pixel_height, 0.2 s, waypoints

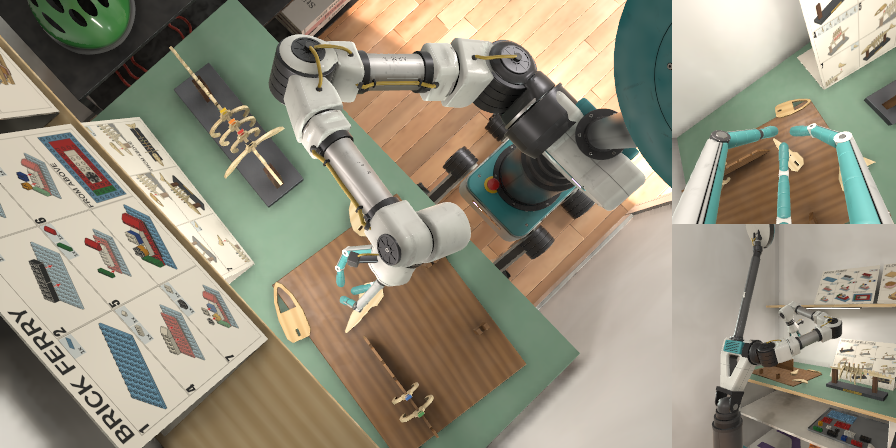R 17 1250 24, -46 84 -29, 29 45 85, 20, tips 0 -17 200, 14 9 200, -14 8 199. Base. Camera 1468, 0 99 12, 100 0 0

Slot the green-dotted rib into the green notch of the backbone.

R372325214498499499499t500500500i500500500m500500500 B500500500
